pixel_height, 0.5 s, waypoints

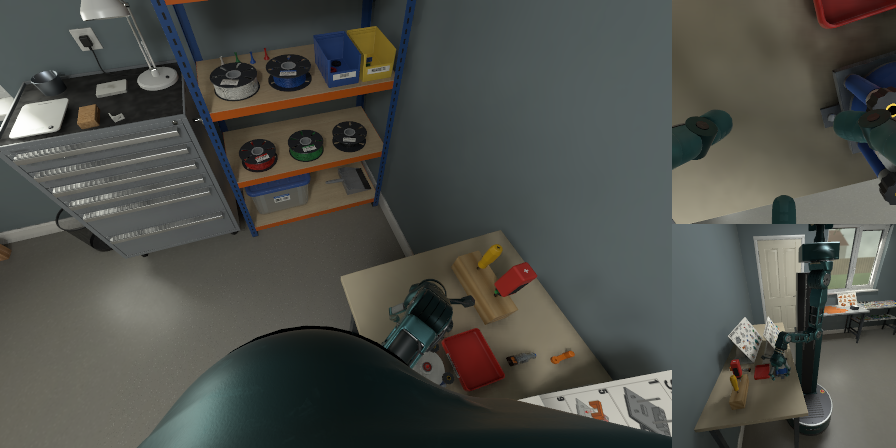R 204 766 234, 0 100 0, -50 0 -86, 79, tips 0 -48 152, 40 23 152, -41 24 153. Base. Camera 861, 0 82 57, 100 0 0

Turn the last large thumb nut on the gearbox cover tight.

R427330095500500500501t500500500i501501500m500500500 B500500500
